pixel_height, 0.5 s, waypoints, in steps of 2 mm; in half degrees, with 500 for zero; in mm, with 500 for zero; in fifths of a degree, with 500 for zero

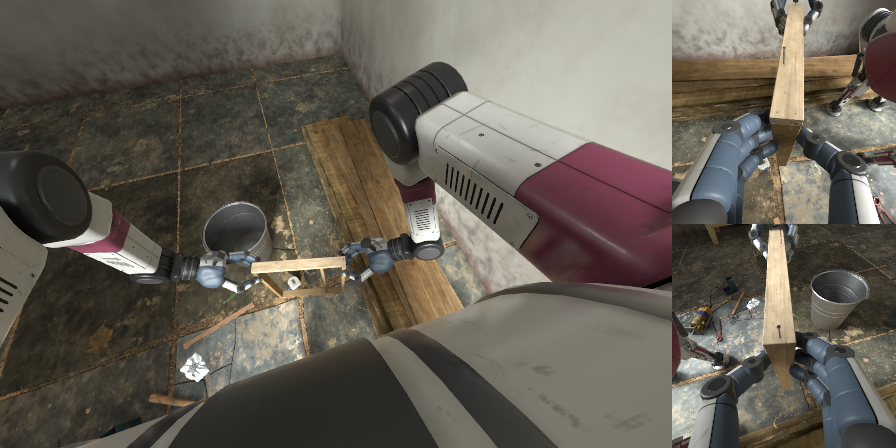R 28 629 202, -80 59 -6, -7 0 100, 22, tips 0 -22 145, 23 10 146, 0 18 145, -23 13 148. L -230 634 182, 81 57 10, 11 2 -99, 22, tips 0 21 144, 23 -11 146, 0 -18 146, -23 -13 147. Head -17 62. Camera 1135, 0 88 47, 100 0 0

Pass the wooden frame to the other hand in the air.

R345264253500500501485t500524490i500488495m500492497r500482492 L255271250500500500508t500505501i500495501m500496500r500495500 E499500
